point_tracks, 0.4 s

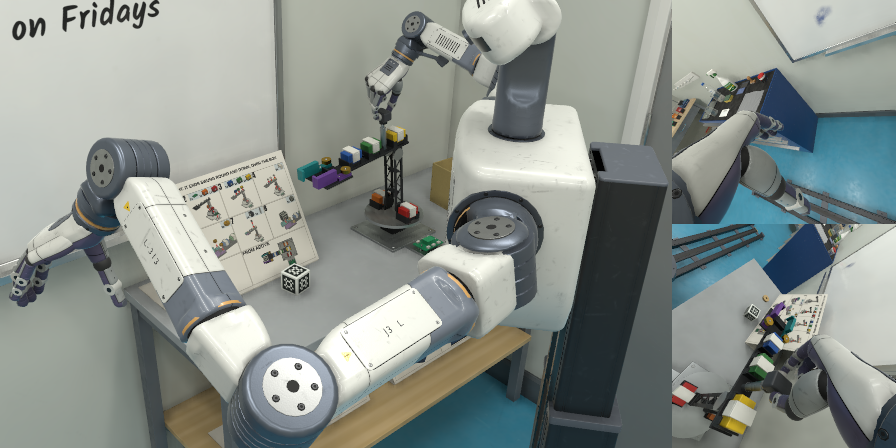R 117 -281 1896, -10 72 68, -76 39 -52, 15, tips 15 26 124, 15 67 125, 6 45 63, -10 43 56, -22 42 51. L -338 90 980, -1 87 48, 98 10 -16, 96, tips 15 12 123, 21 -106 124, 4 -106 125, -13 -107 122, -28 -104 102. Base. Camera 1039, 1 -87 -48
0: (388.1, 70.4, 1.815)
1: (386.3, 109.3, 1.906)
2: (376.2, 113.7, 1.887)
3: (0.015, 0.026, 0.124)
4: (0.015, 0.067, 0.125)
5: (0.006, 0.045, 0.063)
6: (-0.010, 0.043, 0.056)
7: (-0.022, 0.042, 0.051)
10: (60.0, 211.1, 0.922)
11: (117.0, 297.6, 0.971)
12: (34.3, 287.4, 0.989)
13: (0.015, 0.012, 0.123)
14: (0.021, -0.106, 0.124)
15: (0.004, -0.106, 0.125)
16: (-0.013, -0.107, 0.122)
17: (-0.028, -0.104, 0.102)
base: (0.000, 0.000, 0.000)

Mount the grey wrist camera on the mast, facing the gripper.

0: (387.4, 72.3, 1.817)
1: (383.5, 112.0, 1.904)
2: (377.6, 114.5, 1.893)
3: (0.017, 0.049, 0.117)
4: (0.018, 0.045, 0.118)
10: (60.1, 211.0, 0.922)
11: (117.1, 297.5, 0.971)
12: (34.4, 287.4, 0.989)
